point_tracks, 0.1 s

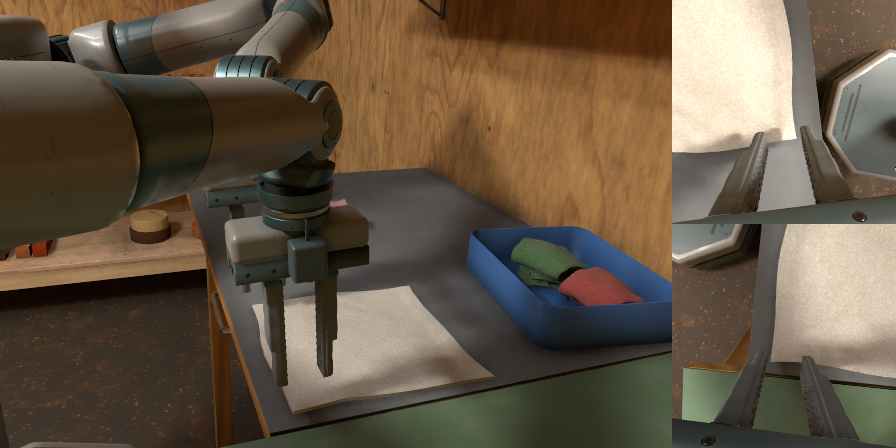R -35 148 601, 1 92 39, 95 -13 29, 37. L -101 74 786, 1 93 37, -95 13 -29, 37. Base. Camera 1203, 3 -94 -35
0: (297.5, 262.0, 0.554)
1: (275.0, 370.4, 0.593)
2: (327.4, 359.3, 0.609)
10: (255.5, 194.3, 0.742)
11: (240.5, 280.8, 0.778)
12: (281.6, 274.1, 0.795)
base: (0.000, 0.000, 0.000)

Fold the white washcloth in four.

0: (294.7, 284.1, 0.565)
1: (273.5, 390.4, 0.602)
2: (325.1, 378.8, 0.619)
10: (255.1, 212.4, 0.751)
11: (240.4, 297.2, 0.787)
12: (281.0, 290.2, 0.804)
